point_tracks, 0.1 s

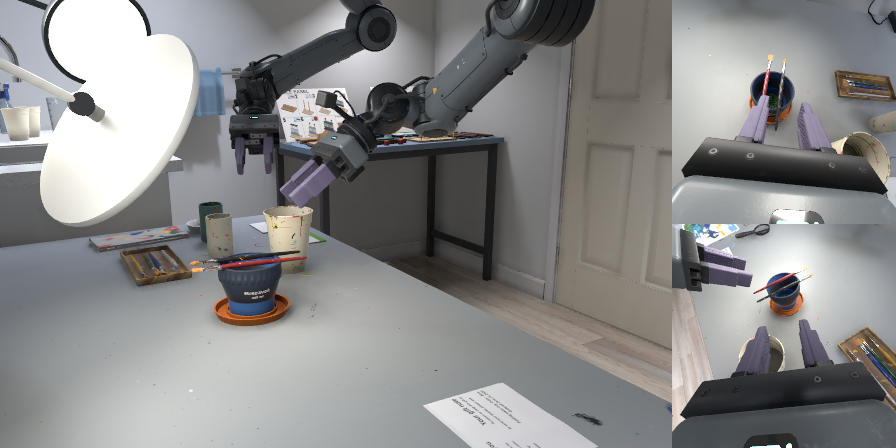R -153 -111 1087, 7 75 -66, -100 4 -7, 40. L -65 -48 932, -72 68 -13, -38 -22 90, 40. Base. Camera 355, -2 -97 -24
0: (254.2, 123.0, 1.166)
1: (269.3, 163.2, 1.089)
2: (236.8, 164.2, 1.085)
10: (347.9, 143.5, 0.947)
11: (288.5, 190.0, 0.959)
12: (300.2, 196.7, 0.905)
base: (0.000, 0.000, 0.000)

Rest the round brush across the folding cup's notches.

0: (254.1, 123.0, 1.166)
1: (269.1, 163.2, 1.088)
2: (236.5, 164.2, 1.084)
10: (360.7, 134.8, 0.952)
11: (301.2, 181.0, 0.963)
12: (313.8, 186.9, 0.908)
